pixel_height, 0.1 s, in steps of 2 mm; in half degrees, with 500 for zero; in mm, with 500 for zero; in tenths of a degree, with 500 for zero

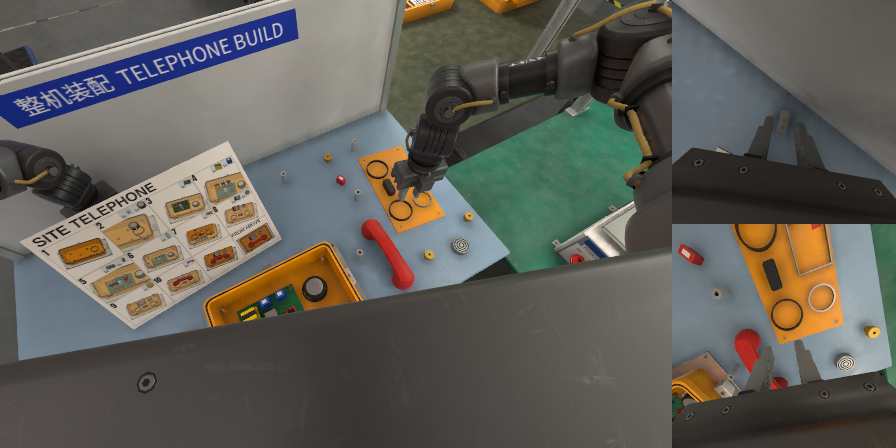R 186 626 397, 0 100 0, 96 0 26, 30. L -602 694 368, -23 96 16, 60 1 80, 30. Base. Camera 1558, 0 90 45, 100 0 0

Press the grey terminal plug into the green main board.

R408193466 L113216431500500500500 B500500500
